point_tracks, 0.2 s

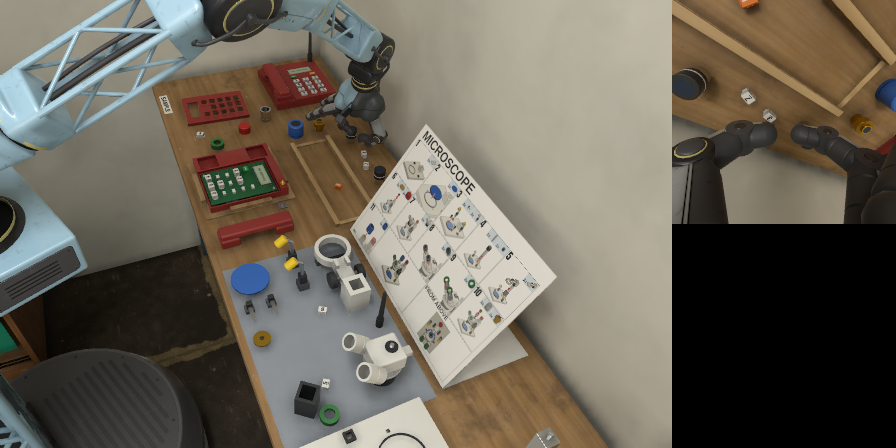R 50 -221 1402, -7 54 84, -80 -54 28, 13, tips 0 -19 158, 30 125 157, 0 17 161, -30 124 157. Base. Camera 933, 5 -69 -72
0: (360.2, 101.2, 1.302)
1: (360.3, 138.9, 1.398)
2: (349.7, 132.4, 1.407)
3: (0.000, -0.019, 0.158)
4: (0.030, 0.125, 0.157)
5: (0.000, 0.017, 0.161)
6: (-0.030, 0.124, 0.157)
base: (0.000, 0.000, 0.000)

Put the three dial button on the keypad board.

0: (369.2, 104.1, 1.320)
1: (367.7, 140.2, 1.418)
2: (355.9, 135.2, 1.423)
3: (0.000, -0.020, 0.158)
